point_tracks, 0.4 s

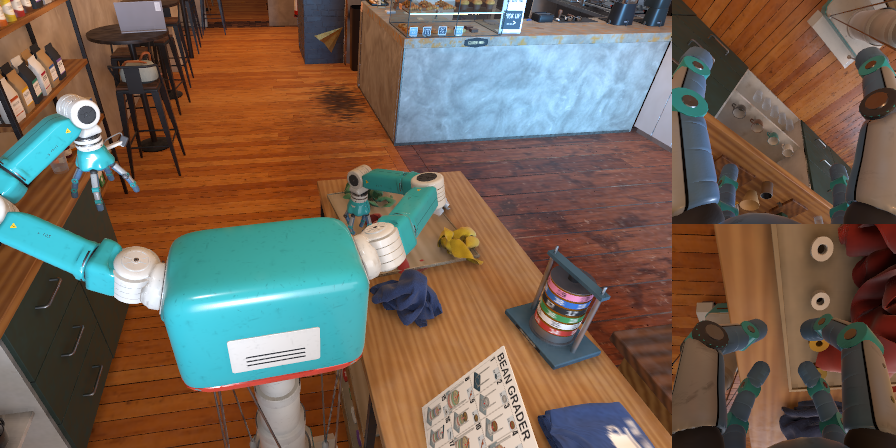R 78 15 1623, -2 81 58, 83 34 -44, 40, tips 0 -27 123, 26 0 123, 0 27 123, -27 0 123. L -589 -84 1136, -2 81 59, 98 -12 19, 126, tips 0 73 123, 73 0 123, 0 -73 123, -73 0 123. Base. Camera 1073, 2 -81 -59
0: (358.0, 199.3, 1.553)
1: (349.4, 224.2, 1.636)
2: (363.4, 229.8, 1.610)
3: (0.000, -0.027, 0.123)
4: (0.026, 0.000, 0.123)
5: (0.000, 0.027, 0.123)
6: (-0.027, 0.000, 0.123)
10: (90.1, 147.6, 1.065)
11: (134.9, 187.3, 1.150)
12: (73.7, 193.1, 1.122)
13: (0.000, 0.073, 0.123)
14: (0.073, 0.000, 0.123)
15: (0.000, -0.073, 0.123)
16: (-0.073, 0.000, 0.123)
base: (0.000, 0.000, 0.000)

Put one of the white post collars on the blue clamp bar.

0: (358.8, 196.1, 1.606)
1: (350.1, 220.7, 1.688)
2: (364.5, 225.2, 1.666)
4: (0.027, 0.000, 0.123)
10: (90.2, 147.6, 1.065)
11: (134.9, 187.2, 1.150)
12: (73.7, 193.1, 1.123)
